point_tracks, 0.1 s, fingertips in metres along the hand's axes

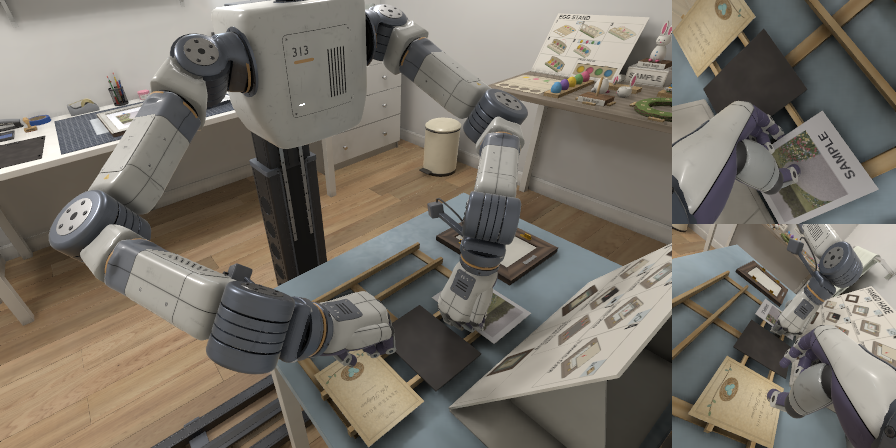R 39 174 533, 24 72 65, 78 -54 31, 18, tips 15 24 125, 16 71 125, 6 43 74, -10 40 66, -21 39 60. L 244 161 696, 49 51 71, 65 -75 9, 17, tips 15 -24 124, 15 -69 125, 7 -43 74, -10 -40 66, -22 -39 59. Base. Camera 571, -7 -82 -57
0: (343.3, 295.9, 0.455)
1: (352.0, 355.3, 0.527)
2: (372.8, 337.7, 0.539)
3 thumb: (0.015, 0.024, 0.125)
4 index: (0.016, 0.071, 0.125)
5 middle: (0.006, 0.043, 0.074)
6 ring: (-0.010, 0.040, 0.066)
7 little: (-0.021, 0.039, 0.060)
10: (450.2, 285.3, 0.610)
11: (473.9, 303.0, 0.698)
12: (461.4, 318.5, 0.694)
13 thumb: (0.015, -0.024, 0.124)
14 index: (0.015, -0.069, 0.125)
15 middle: (0.007, -0.043, 0.074)
16 ring: (-0.010, -0.040, 0.066)
17 little: (-0.022, -0.039, 0.059)
base: (0.000, 0.000, 0.000)

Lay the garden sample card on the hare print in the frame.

0: (343.5, 296.0, 0.455)
1: (352.2, 355.3, 0.528)
2: (373.0, 337.8, 0.539)
4 index: (0.015, 0.071, 0.125)
7 little: (-0.021, 0.039, 0.059)
10: (447.7, 287.1, 0.608)
11: (472.5, 303.6, 0.695)
12: (462.2, 316.8, 0.693)
13 thumb: (0.015, -0.028, 0.124)
14 index: (0.015, -0.064, 0.125)
16 ring: (-0.010, -0.040, 0.065)
17 little: (-0.021, -0.039, 0.059)
